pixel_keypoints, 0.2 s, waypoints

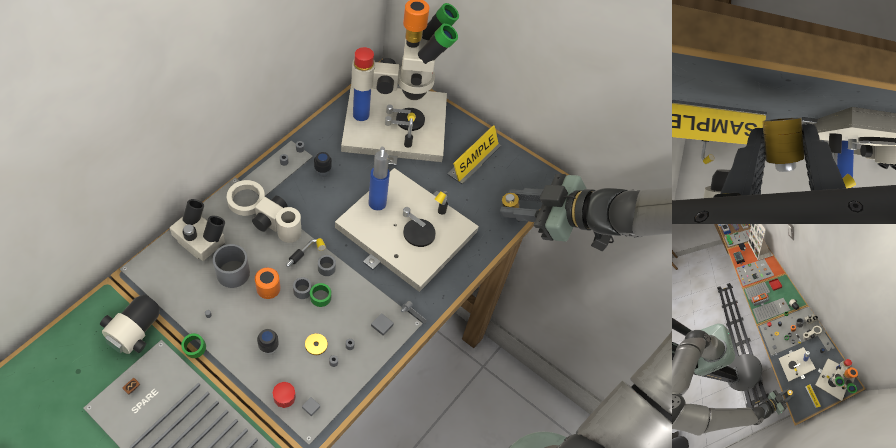R 322 -37 1333, -72 -9 69, -45 82 -36, 29. Base. Camera 1118, 1 -56 -83

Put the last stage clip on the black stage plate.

R737488507679460498673471505 B500500500
